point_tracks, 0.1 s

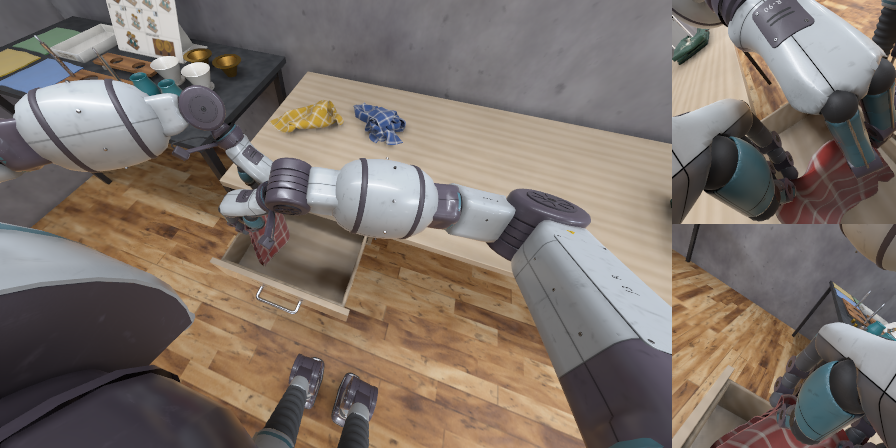R -228 9 592, -14 45 88, -93 -37 4, 0, tips 17 52 151, 33 66 154, 5 69 154. L -196 -79 639, -9 47 88, -93 -35 9, 0, tips 23 -52 151, 33 -68 154, 6 -65 152. Base. Head 20 60. Camera 1430, 0 -50 -87
0: (238.1, 202.6, 0.486)
1: (252.3, 228.0, 0.592)
2: (245.4, 225.1, 0.592)
3: (0.017, 0.052, 0.151)
4: (0.033, 0.066, 0.154)
5: (0.005, 0.069, 0.154)
10: (257.0, 166.4, 0.534)
11: (263.1, 194.3, 0.640)
12: (269.5, 196.6, 0.638)
13: (0.023, -0.052, 0.151)
14: (0.033, -0.068, 0.154)
15: (0.006, -0.065, 0.152)
base: (0.000, 0.000, 0.000)
head: (0.352, 1.052)

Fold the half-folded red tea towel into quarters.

0: (222.6, 192.1, 0.467)
1: (241.8, 220.7, 0.572)
2: (234.8, 217.9, 0.574)
3: (0.026, 0.085, 0.135)
4: (0.029, 0.045, 0.143)
5: (0.007, 0.056, 0.148)
10: (244.1, 155.8, 0.517)
11: (254.0, 187.0, 0.623)
12: (260.4, 189.2, 0.621)
13: (0.026, -0.084, 0.135)
14: (0.029, -0.044, 0.143)
15: (0.006, -0.058, 0.148)
